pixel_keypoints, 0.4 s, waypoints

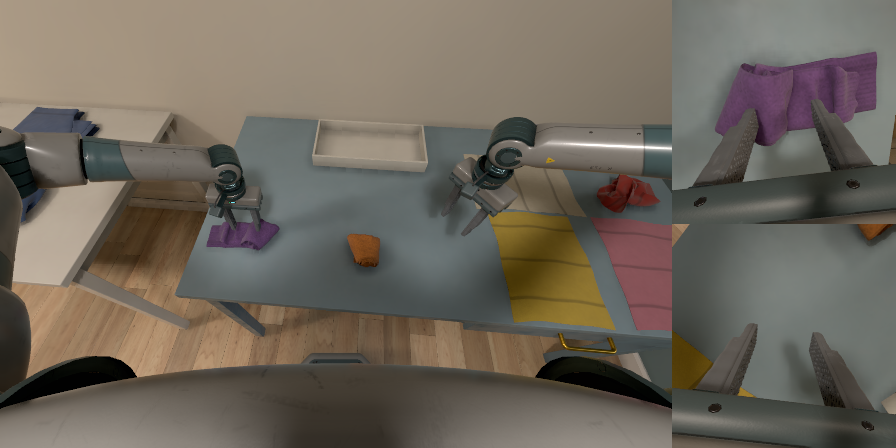R 312 -8 703, 0 52 85, -54 -72 44, 60. L -273 5 823, -9 53 85, -100 -6 -6, 61. Base. Head 0 58. Camera 1581, 0 -53 -85

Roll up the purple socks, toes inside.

R639451500630511500608478500 L412464490403497487430501493 B500500500 E501500
